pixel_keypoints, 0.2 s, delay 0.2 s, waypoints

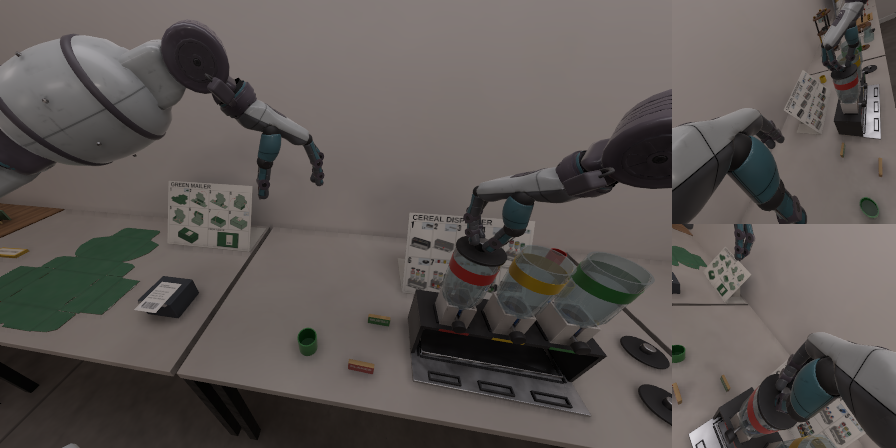R 296 31 450, 0 82 57, -33 -54 77, 9, tips 22 43 153, 30 68 153, 5 77 155. L -97 -89 495, -1 83 56, -82 31 -47, 110, tips 21 7 153, 30 -123 155, 6 -123 155. Base. Camera 686, 0 -83 -56

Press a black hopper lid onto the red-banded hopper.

R668450519647534523639524507t499515495i500497499m501488495 L449352502426450498482429504t500501500i500500500m500501500 B500500500
